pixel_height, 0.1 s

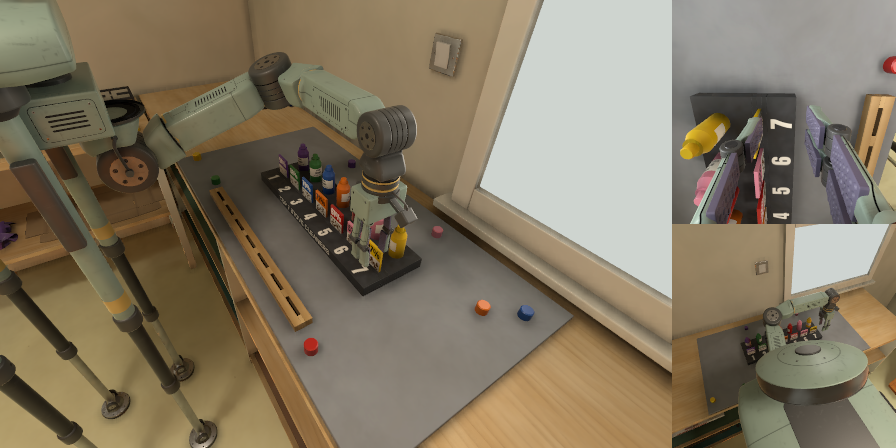R 81 465 487, 0 100 0, -84 1 -54, 45. Base. Camera 606, 1 64 77, 100 -2 0

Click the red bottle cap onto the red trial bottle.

R355268123500500500500 B500500500
